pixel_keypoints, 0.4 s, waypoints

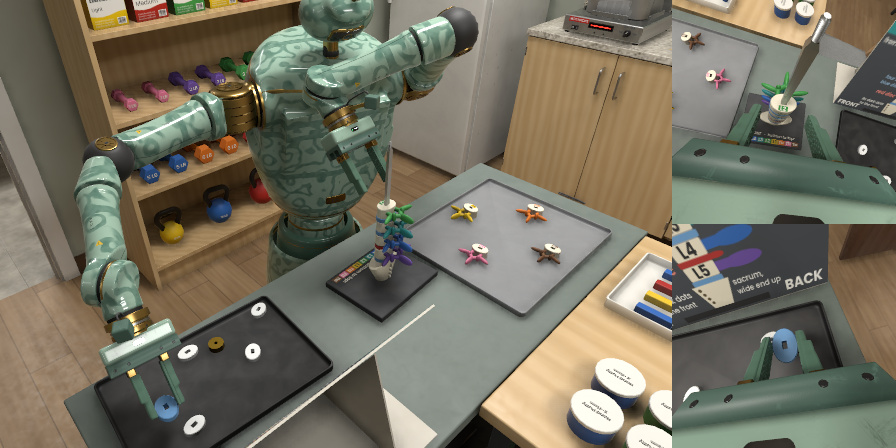R -270 284 788, 42 91 -2, -79 35 -50, 33. L 74 -85 991, 47 88 5, -71 41 -58, 61. Base. Camera 1503, -1 -81 -58

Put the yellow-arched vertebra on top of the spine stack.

R334598496388673520369699517 L535321515530414529565402509 B500500500
